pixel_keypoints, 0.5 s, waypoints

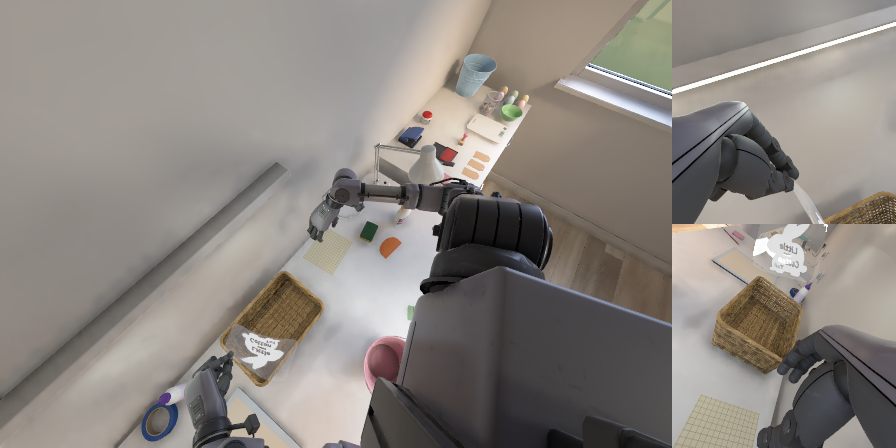R -35 29 841, 0 42 91, -70 65 -30, 60, tips 15 9 125, 24 84 126, 5 84 126, -14 84 122, -35 81 111. L -269 331 558, -1 -12 99, 69 72 10, 0, tips 10 -41 125, 20 -46 124, 5 -44 65, -12 -42 58, -28 -39 53. Base. Camera 1819, 0 -42 -91

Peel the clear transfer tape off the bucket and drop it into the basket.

R488489500498499503481522498t500500500i500500500m500500500r500499500l499504498 L363761501t506488496i499506497m500500500r500500500l500499499 B500500500
